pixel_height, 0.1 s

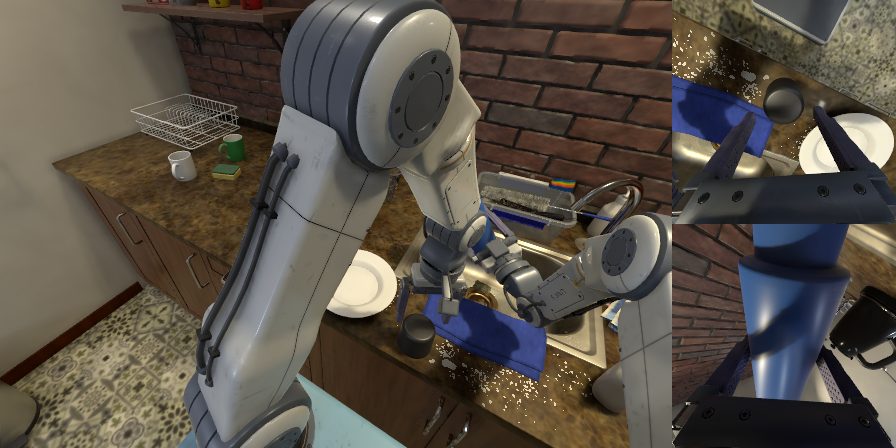R 321 451 555, -30 -13 95, -83 52 -19, 73. L 173 518 325, 0 100 0, -100 0 4, 80. Camera 621, 0 65 76, 100 0 0

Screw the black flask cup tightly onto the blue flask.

R466217171500500500490 L418327061500500500500
